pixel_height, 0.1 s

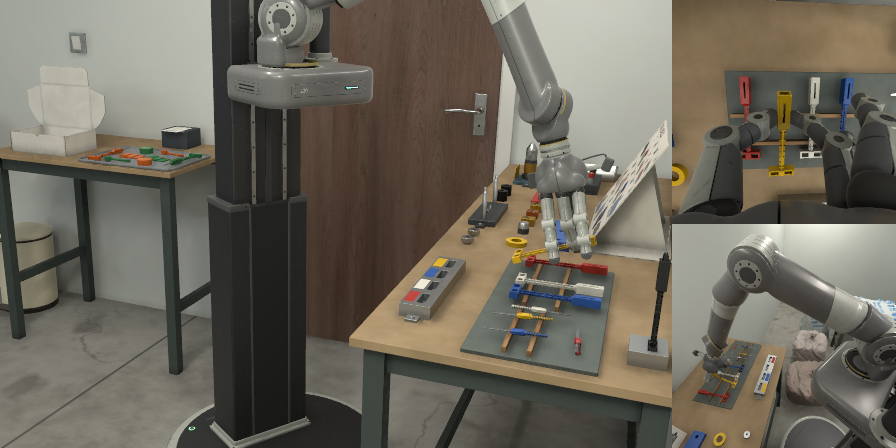R 491 461 1467, 27 95 -16, -41 -3 -91, 10, tips 0 -19 175, 30 96 176, 0 14 178, -30 95 176. Base. Camera 556, 0 28 96, 100 -2 0

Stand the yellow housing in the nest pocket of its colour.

R567233107497501488490t500524489i500500500m500464480r500500500 B500500500
